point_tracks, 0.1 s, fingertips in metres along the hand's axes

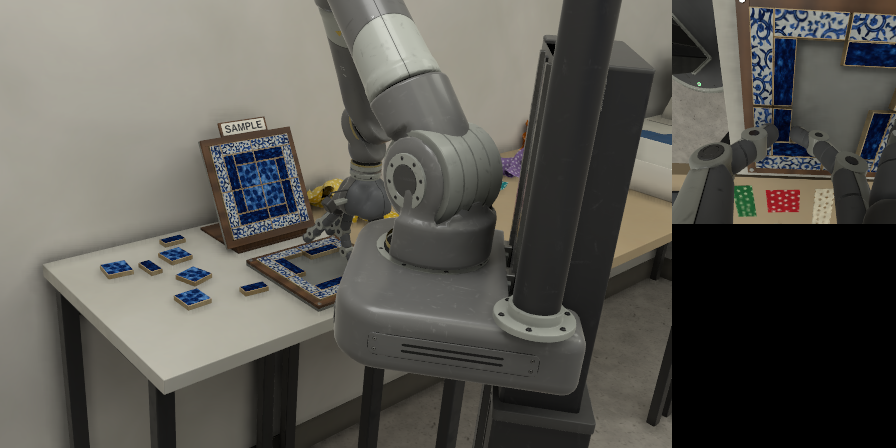R 45 71 1489, -6 92 38, -64 -33 69, 13, tips 0 -19 176, 30 124 158, 0 17 178, -30 125 156. Base. Camera 1482, 6 -92 -39
0: (362.2, 202.2, 1.443)
1: (363.4, 262.2, 1.478)
2: (352.3, 256.2, 1.501)
3 thumb: (0.000, -0.019, 0.176)
4 index: (0.030, 0.124, 0.158)
5 middle: (0.000, 0.017, 0.178)
6 ring: (-0.030, 0.125, 0.156)
base: (0.000, 0.000, 0.000)

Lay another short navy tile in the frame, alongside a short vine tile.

0: (359.8, 195.3, 1.435)
1: (360.9, 255.8, 1.470)
2: (349.7, 249.7, 1.492)
4 index: (0.030, 0.125, 0.157)
5 middle: (0.000, 0.018, 0.178)
6 ring: (-0.030, 0.124, 0.157)
